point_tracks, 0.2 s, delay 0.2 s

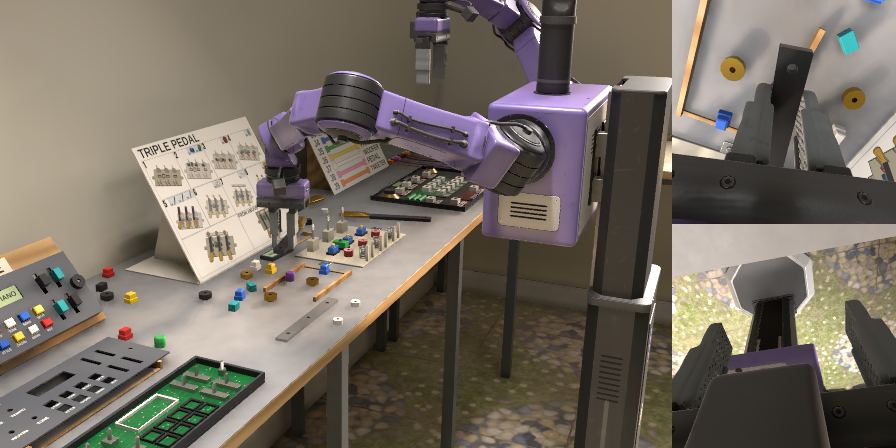R 205 -319 1741, 0 96 30, 43 -27 86, 94. L -102 34 1596, 0 96 28, -98 -5 19, 21. Base. Camera 597, 0 -96 -30
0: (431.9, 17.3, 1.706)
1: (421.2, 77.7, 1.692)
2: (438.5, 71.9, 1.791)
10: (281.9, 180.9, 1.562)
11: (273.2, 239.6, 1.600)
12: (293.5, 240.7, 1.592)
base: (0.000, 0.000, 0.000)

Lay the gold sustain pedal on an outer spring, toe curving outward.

0: (431.9, 17.3, 1.706)
1: (421.3, 77.7, 1.692)
2: (438.5, 71.9, 1.791)
10: (312.8, 165.7, 1.681)
11: (311.1, 219.7, 1.725)
12: (315.7, 222.1, 1.709)
